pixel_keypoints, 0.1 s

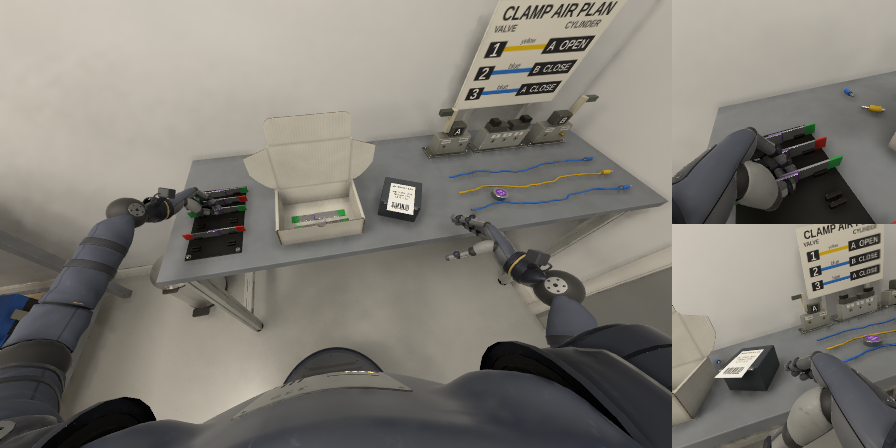R 314 35 599, -73 3 68, 33 -86 39, 96, tips 15 -12 123, 21 106 124, 4 106 125, -13 107 122, -28 104 102. L -387 -46 718, 51 37 77, 18 84 -52, 1, tips 15 -38 124, 24 -54 126, 6 -54 125, -10 -40 62, -21 -40 56. Camera 1434, 0 -58 -81

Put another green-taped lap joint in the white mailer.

R671519500612547500618490500 L338443474378474480379470474t502480492i497511496m499509495r500500497l500500499
